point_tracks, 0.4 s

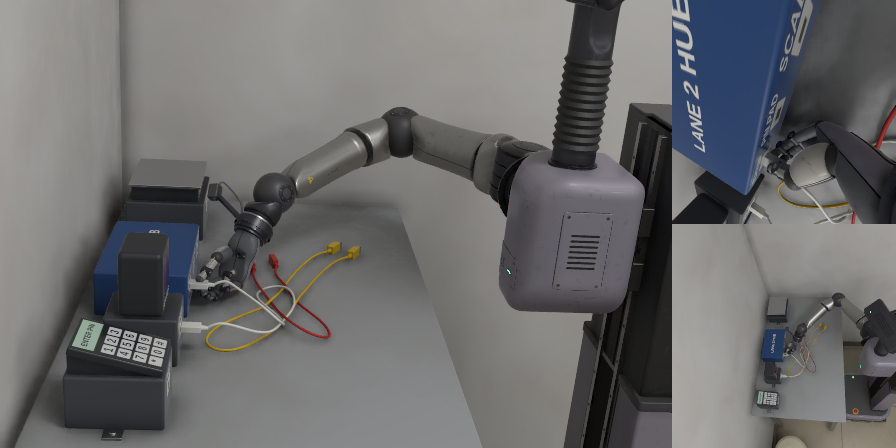R -209 92 1450, -51 33 -80, -8 90 43, 3, tips 13 31 104, 20 47 105, 6 46 105, -9 36 47. Base. Camera 649, 6 -93 -35
0: (245.6, 254.6, 1.545)
1: (200.7, 275.9, 1.445)
2: (200.5, 288.9, 1.455)
3: (0.013, 0.031, 0.104)
4: (0.020, 0.047, 0.105)
5: (0.006, 0.046, 0.105)
6: (-0.009, 0.036, 0.047)
base: (0.000, 0.000, 0.000)

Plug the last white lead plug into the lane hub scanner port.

0: (245.4, 254.1, 1.545)
1: (200.5, 275.4, 1.445)
2: (200.3, 289.0, 1.455)
3: (0.014, 0.029, 0.104)
4: (0.020, 0.049, 0.105)
5: (0.007, 0.048, 0.105)
